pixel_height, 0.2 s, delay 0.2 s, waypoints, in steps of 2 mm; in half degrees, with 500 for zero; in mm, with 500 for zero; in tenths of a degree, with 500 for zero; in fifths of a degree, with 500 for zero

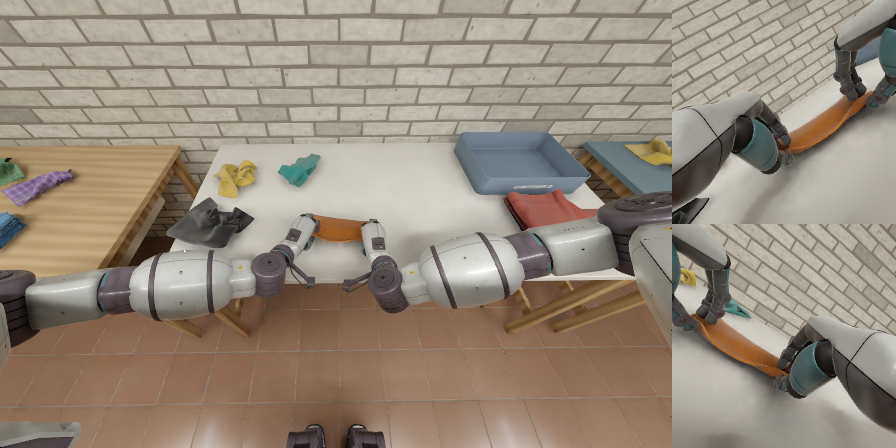R 100 646 445, -1 82 57, 0 -57 82, 13, tips 21 41 153, 30 74 154, 6 74 154. L -77 645 464, 17 82 54, -23 57 -79, 11, tips 21 -42 153, 30 -73 154, 6 -74 154. Base. Head 0 52. Camera 1483, 0 79 62, 100 0 0

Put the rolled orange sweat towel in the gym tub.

R366237425500500500503t500498500i500502500m500504500 L311232426500500500504t500503500i500496500m500497500 B500500500 E505499
